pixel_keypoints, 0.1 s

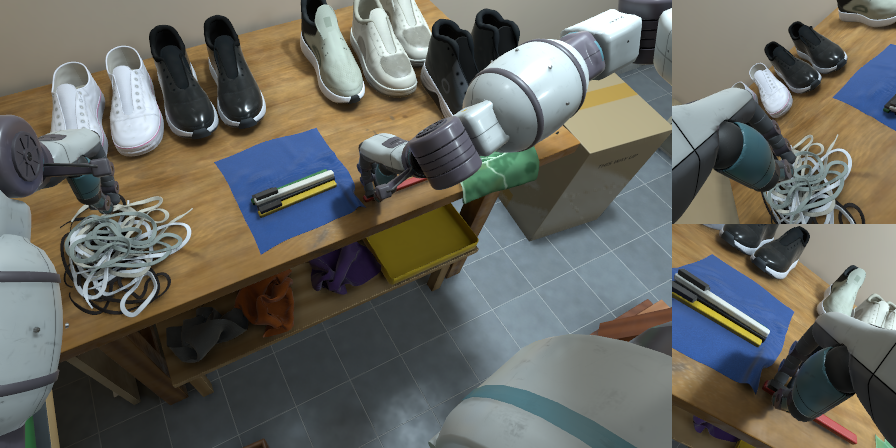R 79 -69 898, -3 52 86, -46 -77 45, 6, tips 21 45 153, 29 71 154, 6 71 154. L -351 -36 692, -1 57 82, 21 81 -55, 0, tips 21 -51 153, 30 -66 155, 6 -66 154. Base. Camera 1495, 1 -56 -83

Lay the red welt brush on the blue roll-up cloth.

R546382492542449494537437491t502514495i500491497m500495498 L233380500t500498499i500502499m500500500
